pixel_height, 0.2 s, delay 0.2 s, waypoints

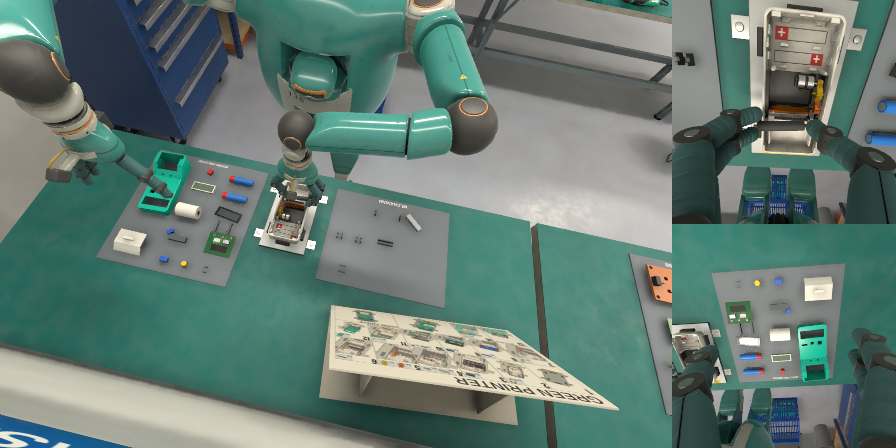R -350 527 342, 0 100 0, -98 0 22, 126, tips 0 -75 146, 12 74 147, -12 74 147. L -42 691 430, -2 100 1, -98 -2 17, 45, tips 0 31 145, 12 -29 145, -12 -33 146. Base. Camera 761, 7 89 46, 100 -8 0

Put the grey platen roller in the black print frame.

R126182234501500500500t500500500i500500500m500500500 L294196064499509501497t500498499i500500500m500504499 B500501500
